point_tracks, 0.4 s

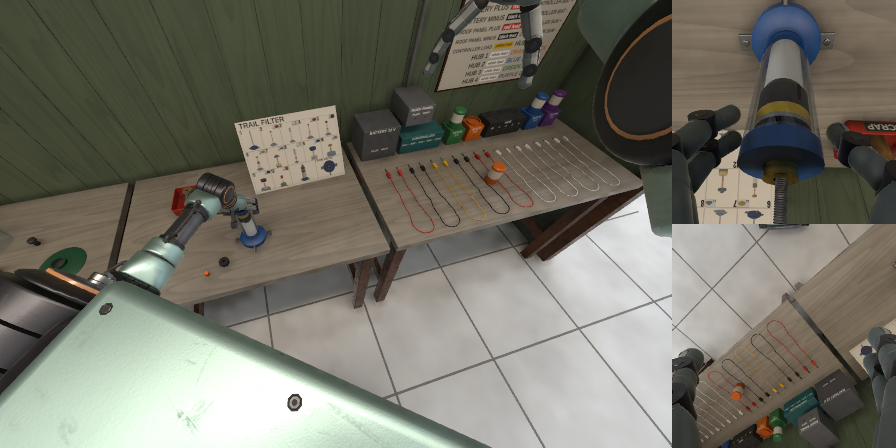R 229 -249 420, 0 59 81, -93 -30 22, 126, tips 0 -75 146, 12 74 147, -12 74 147. L -325 -44 887, -9 18 98, -98 17 -12, 69, tips 0 43 145, 12 -42 147, -12 -42 147. Base. Camera 865, 0 -58 -81
0: (518.4, -33.8, 0.323)
1: (525.1, 77.0, 0.404)
2: (430.5, 61.8, 0.436)
3: (0.000, -0.075, 0.146)
4: (0.012, 0.074, 0.147)
5: (-0.012, 0.074, 0.147)
10: (229.0, 200.7, 0.769)
11: (226.7, 212.1, 0.882)
12: (253.1, 207.9, 0.892)
13: (0.000, 0.043, 0.145)
14: (0.012, -0.042, 0.147)
15: (-0.012, -0.042, 0.147)
base: (0.000, 0.000, 0.000)

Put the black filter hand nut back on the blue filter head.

0: (518.5, -34.0, 0.323)
1: (525.1, 76.8, 0.404)
2: (430.5, 61.6, 0.435)
10: (225.1, 192.5, 0.742)
11: (223.2, 205.4, 0.854)
12: (250.7, 201.2, 0.864)
13: (0.000, 0.044, 0.145)
14: (0.012, -0.043, 0.147)
15: (-0.012, -0.043, 0.147)
